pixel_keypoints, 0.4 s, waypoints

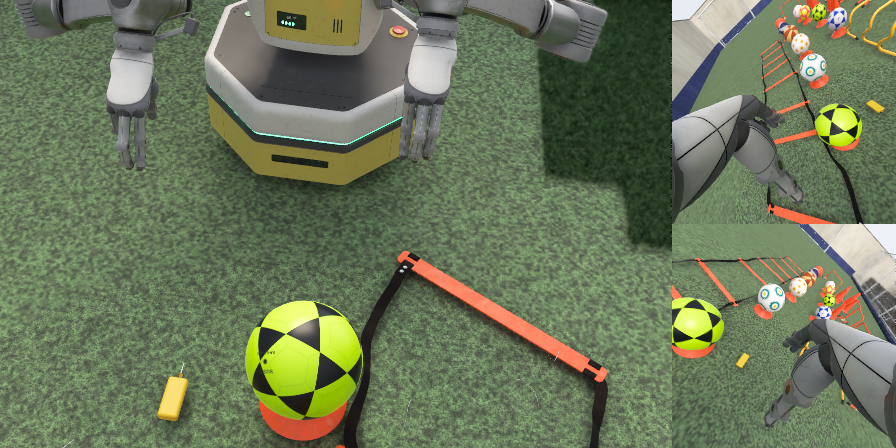R -323 -147 1281, -5 64 76, -14 75 -64, 104, tips 9 -10 133, 26 112 135, 7 113 135, -11 44 71. L 123 -158 1222, -5 64 76, 14 -75 64, 104, tips 9 10 133, 25 -112 135, 7 -114 135, -11 -108 131. Camera 1405, 5 -65 -76

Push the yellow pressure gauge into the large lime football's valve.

R312326521321380511311436523t502516501i500485500m500485500r499499500 L582296512568344511567421510t500500500m500500500r500500500
